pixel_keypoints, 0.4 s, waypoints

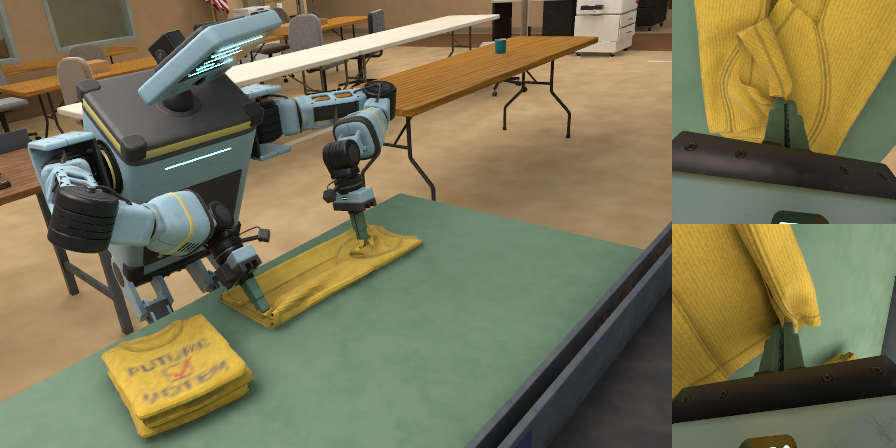R -151 171 1188, 53 83 -16, 44 -43 -79, 3. L 65 29 1438, 25 94 25, -63 -3 77, 2. Base. Camera 1453, -10 -91 -41

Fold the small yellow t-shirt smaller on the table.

R394546507420622509425615505 L513447500520515503528515499
